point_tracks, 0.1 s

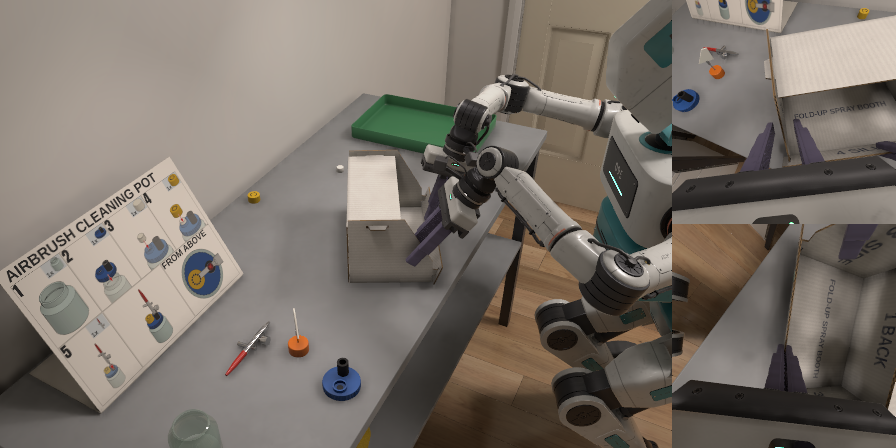R 223 -16 1492, -27 84 47, -96 -23 -13, 2. L 160 59 1319, -55 66 51, 4 -59 81, 36. Base. Camera 919, -4 -80 -59
0: (447.8, 171.5, 1.436)
1: (434.2, 217.4, 1.494)
2: (425.4, 215.2, 1.491)
10: (449.0, 212.6, 1.258)
11: (411.2, 242.9, 1.341)
12: (412.8, 259.8, 1.296)
base: (0.000, 0.000, 0.000)

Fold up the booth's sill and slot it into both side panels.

0: (435.0, 171.0, 1.437)
1: (431.3, 217.9, 1.495)
2: (422.9, 217.3, 1.494)
10: (460.2, 200.7, 1.237)
11: (421.0, 232.3, 1.321)
12: (423.0, 249.1, 1.275)
